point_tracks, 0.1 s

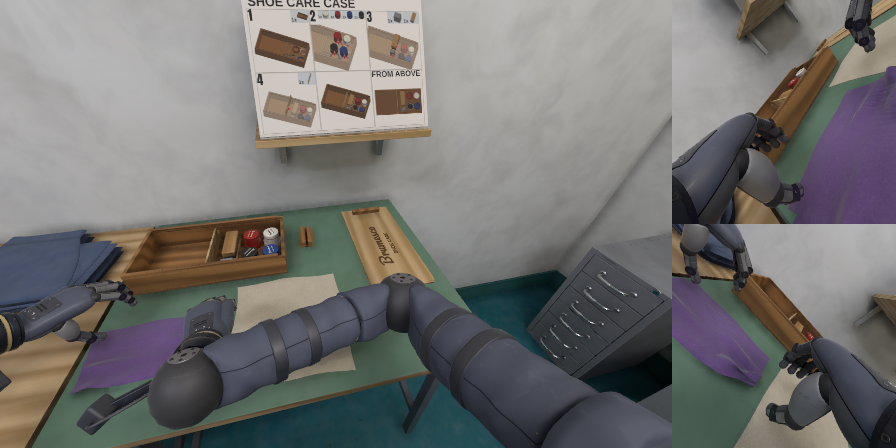R -226 213 481, -6 58 81, -42 -75 51, 52, tips 15 14 124, 21 81 126, 4 81 125, -13 81 122, -27 84 110. L -459 194 527, 11 51 85, -43 80 -42, 60, tips 15 -9 124, 21 -84 126, 4 -84 125, -13 -85 122, -28 -87 109. Base. Head -11 37. Camera 1323, 0 -80 -60
0: (189.5, 318.2, 0.383)
1: (219.1, 354.8, 0.463)
2: (212.2, 317.7, 0.499)
3: (0.015, 0.014, 0.124)
4: (0.021, 0.081, 0.126)
5: (0.004, 0.081, 0.125)
6: (-0.013, 0.081, 0.122)
7: (-0.027, 0.084, 0.110)
10: (52.5, 302.8, 0.425)
11: (97.8, 335.7, 0.511)
12: (128.7, 298.9, 0.544)
13: (0.015, -0.009, 0.124)
14: (0.021, -0.084, 0.126)
15: (0.004, -0.084, 0.125)
16: (-0.013, -0.085, 0.122)
17: (-0.028, -0.087, 0.109)
base: (0.000, 0.000, 0.000)
head: (-0.200, 0.642)

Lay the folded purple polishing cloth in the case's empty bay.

0: (235.3, 298.8, 0.413)
1: (256.0, 343.6, 0.482)
2: (246.6, 306.0, 0.528)
3: (0.015, 0.009, 0.124)
4: (0.021, 0.085, 0.125)
5: (0.004, 0.085, 0.125)
6: (-0.013, 0.085, 0.122)
7: (-0.027, 0.087, 0.110)
10: (63.7, 298.7, 0.426)
11: (102.1, 335.3, 0.507)
12: (138.9, 302.7, 0.539)
15: (0.004, -0.084, 0.126)
16: (-0.013, -0.085, 0.121)
17: (-0.027, -0.086, 0.109)
